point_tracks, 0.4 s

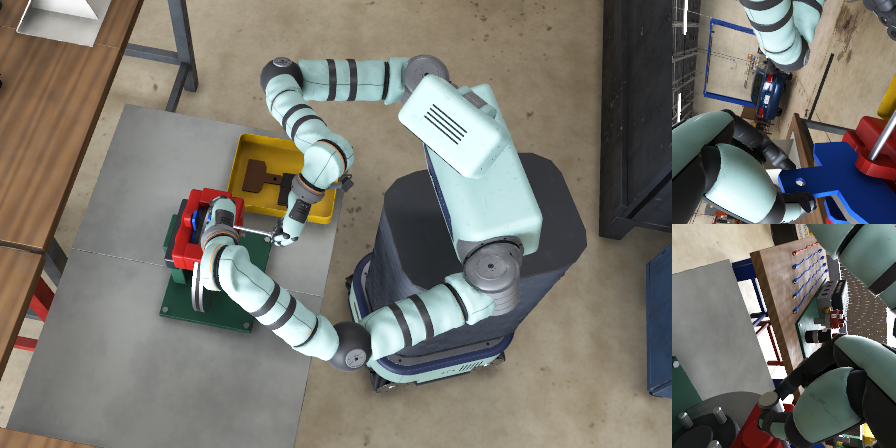R -117 19 1457, -56 29 78, -17 88 -45, 4, tips 13 28 104, 13 53 105, 5 37 53. L -233 -16 1396, -48 1 88, -23 96 -13, 11, tips 14 -22 105, 14 -55 105, 5 -38 53. Base. Camera 1628, 7 -43 -90
0: (307.9, 214.8, 1.364)
1: (276.8, 227.5, 1.462)
2: (274.2, 238.4, 1.451)
3: (0.013, 0.028, 0.104)
4: (0.013, 0.053, 0.105)
5: (0.005, 0.037, 0.053)
10: (234.0, 213.1, 1.291)
11: (209.0, 222.5, 1.394)
12: (213.2, 206.4, 1.398)
13: (0.014, -0.022, 0.105)
14: (0.014, -0.055, 0.105)
15: (0.005, -0.038, 0.053)
base: (0.000, 0.000, 0.000)

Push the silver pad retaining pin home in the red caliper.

0: (308.0, 214.7, 1.363)
1: (276.6, 228.3, 1.461)
2: (274.5, 237.3, 1.452)
3: (0.015, 0.044, 0.098)
4: (0.015, 0.037, 0.099)
5: (0.005, 0.037, 0.054)
10: (235.5, 204.6, 1.292)
11: (213.5, 219.0, 1.396)
12: (216.1, 209.0, 1.401)
13: (0.016, -0.043, 0.098)
14: (0.016, -0.036, 0.098)
